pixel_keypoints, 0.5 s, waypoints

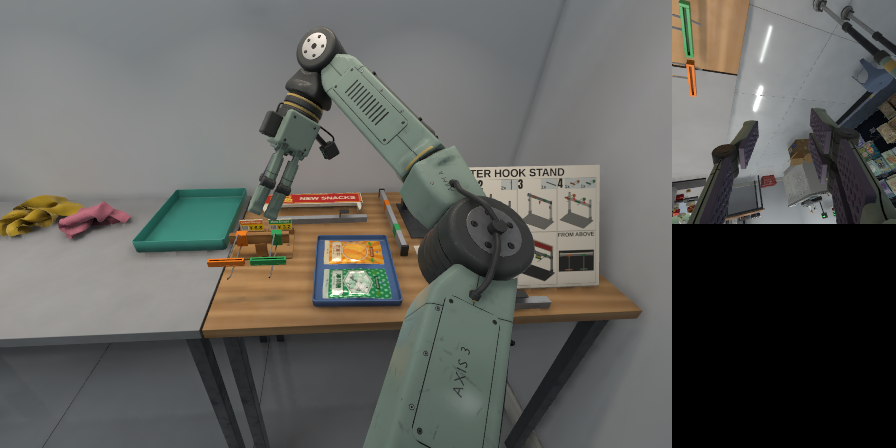R -121 -37 510, -42 90 8, 40 27 -88, 50. Base. Head -8 32. Camera 1350, 0 -85 -53

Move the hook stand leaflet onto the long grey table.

R456364499 B516489489
